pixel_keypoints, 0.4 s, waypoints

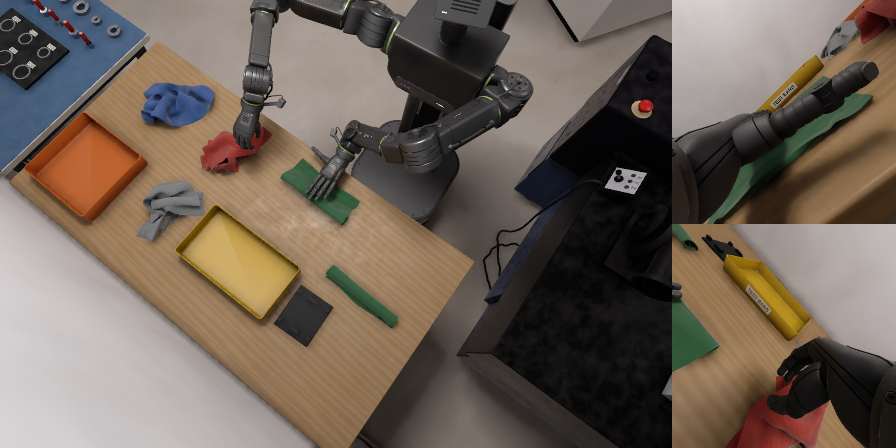R -252 -256 1289, 0 29 96, -47 85 -25, 27, tips 12 20 104, 18 59 105, 3 59 105, -11 59 102, -23 61 92. L -41 -129 1375, -25 57 78, 57 -57 60, 81, tips 103 -4 28, 22 -121 81, 4 -129 85, -15 -122 82, -34 -104 71. Base. Camera 2095, 0 -28 -96

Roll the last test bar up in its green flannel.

R410344500421368499415382501t500500500i500500500m500501500r500500500l500500500 L495405512495430511478454512t500500500i500500500m500500501r500500500l500500500 B500500500
